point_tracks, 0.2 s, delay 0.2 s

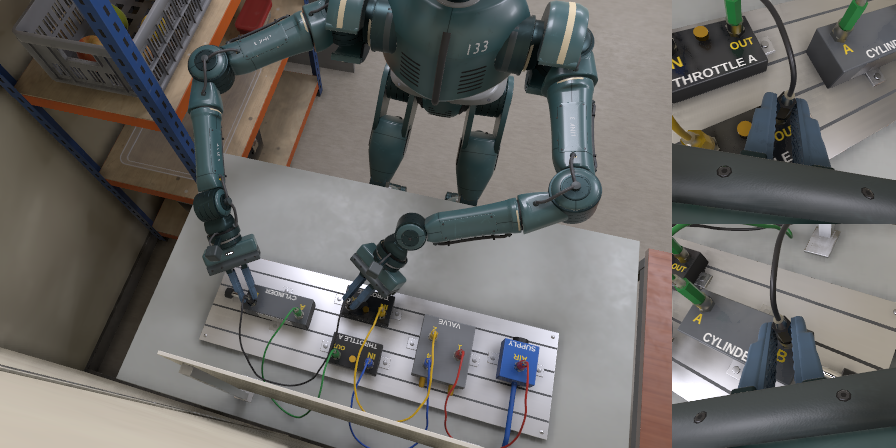R -190 152 1096, 30 92 27, -94 33 -5, 14. L 35 163 1093, -55 71 44, -61 -70 37, 14. Base. Camera 1893, -8 -42 -91
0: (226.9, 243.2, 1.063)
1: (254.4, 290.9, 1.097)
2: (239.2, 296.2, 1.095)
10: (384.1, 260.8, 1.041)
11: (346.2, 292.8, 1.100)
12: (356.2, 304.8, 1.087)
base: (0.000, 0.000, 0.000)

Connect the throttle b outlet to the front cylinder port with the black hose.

0: (227.0, 242.6, 1.063)
1: (258.0, 289.1, 1.097)
2: (235.7, 296.9, 1.094)
10: (384.5, 260.6, 1.039)
11: (344.3, 289.9, 1.101)
12: (358.9, 307.5, 1.082)
